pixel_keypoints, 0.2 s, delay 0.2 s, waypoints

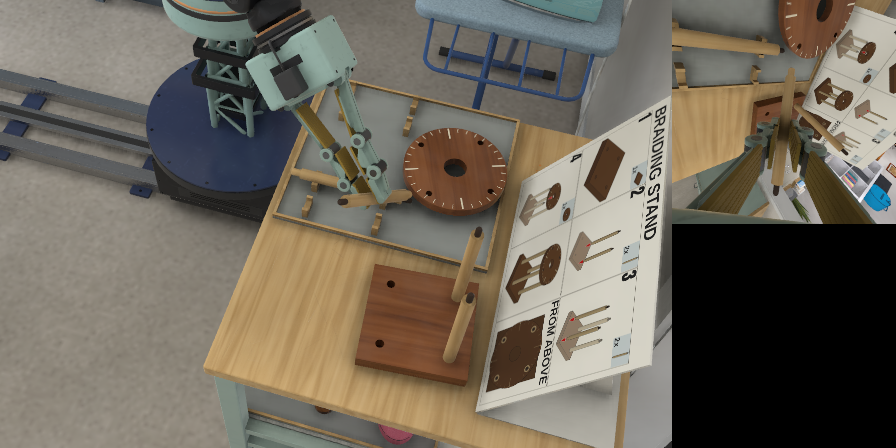R 49 -51 1178, 48 85 22, 79 -30 -54, 16. Camera 1092, 3 -55 -83

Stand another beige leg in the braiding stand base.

R483373482526483469538472480
